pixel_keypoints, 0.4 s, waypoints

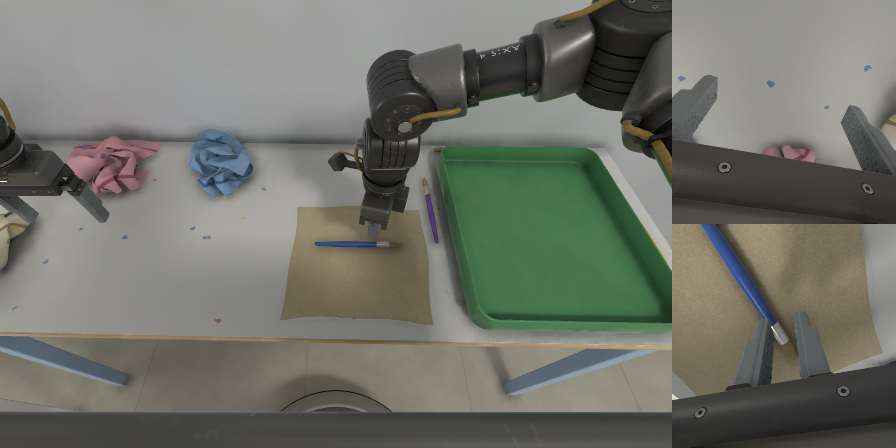R 76 4 632, 0 57 82, 28 -79 55, 20. L -450 -17 538, 0 57 82, -100 0 0, 110. Base. Head 0 55. Camera 568, 0 -57 -82

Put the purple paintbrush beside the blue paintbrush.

R569418511552492513564473506 L170405500 B500500500 E500500
